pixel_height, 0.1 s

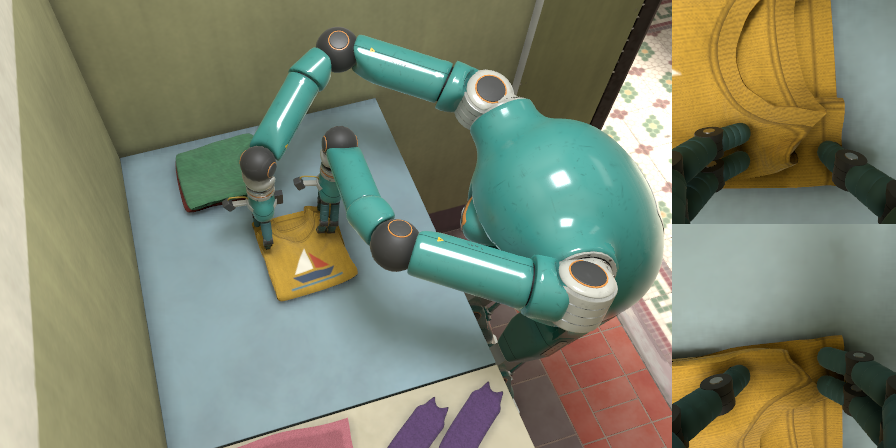R -183 1315 838, -4 100 -6, -25 5 97, 49, tips 0 -34 145, 12 33 146, -12 32 146. L -50 1316 880, -18 98 -13, -14 10 98, 50, tips 0 34 145, 12 -33 147, -12 -33 146. Base. Camera 1340, -1 84 55, 100 2 0

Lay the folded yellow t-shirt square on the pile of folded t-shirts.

R264232021500500500502t500500501i500501500m500502501 L322217020500500500501t500500500i500500500m500500500 B500500500
